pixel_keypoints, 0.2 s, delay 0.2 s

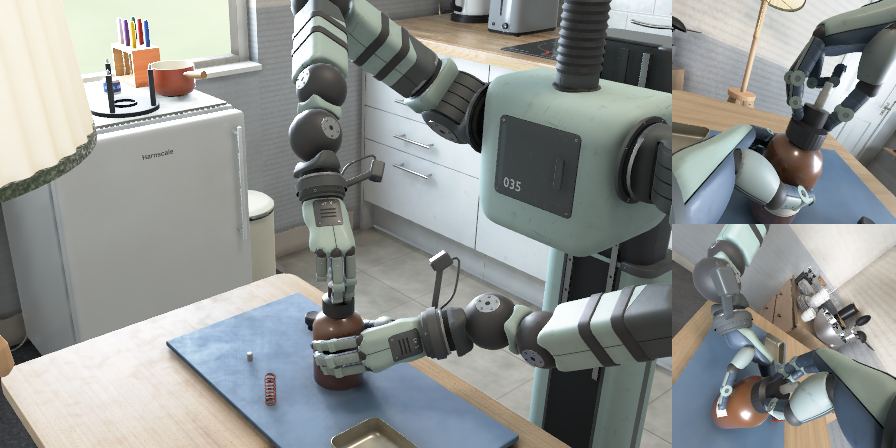R 4 83 977, 1 92 40, 17 39 -90, 19, tips 11 23 104, 20 55 105, 5 55 105, -8 34 48. L 4 150 1007, -70 6 71, 67 -30 68, 60, tips 13 -5 105, 18 -77 105, 3 -78 105, -10 -77 102. Base. Camera 1417, 0 -91 -40

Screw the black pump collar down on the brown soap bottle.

R501465498506589490498601505t503519494i498490497m500491497r500501499 L571674500519653495486683505t501467495i499516500m500511499r500504500 B500500500
